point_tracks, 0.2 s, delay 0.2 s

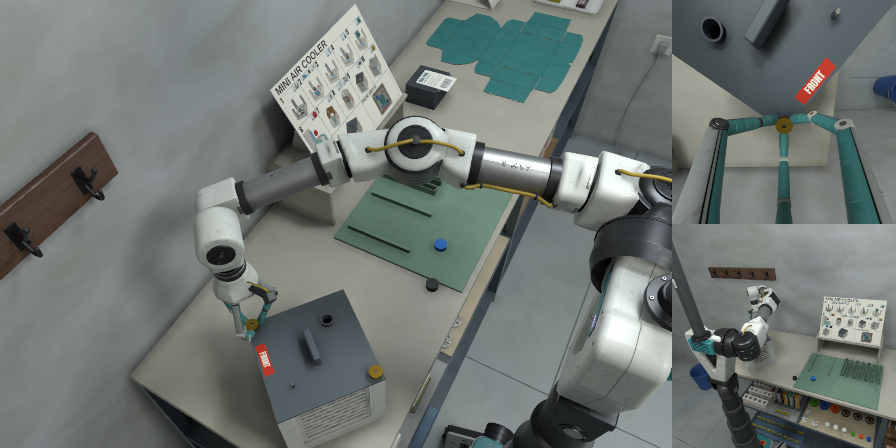R -173 207 1130, 7 63 78, -88 41 -25, 20, tips 0 -17 198, 15 8 198, -14 8 198. Base. Camera 1217, -7 -63 -78
0: (238.8, 292.7, 1.037)
1: (259.8, 319.1, 1.135)
2: (242.0, 328.0, 1.125)
3: (0.000, -0.017, 0.198)
4: (0.015, 0.008, 0.198)
5: (-0.014, 0.008, 0.198)
base: (0.000, 0.000, 0.000)

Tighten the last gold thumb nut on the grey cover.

0: (238.9, 292.5, 1.036)
1: (258.8, 316.4, 1.138)
2: (243.1, 330.7, 1.120)
3: (0.000, -0.018, 0.198)
4: (0.016, 0.008, 0.198)
5: (-0.015, 0.009, 0.198)
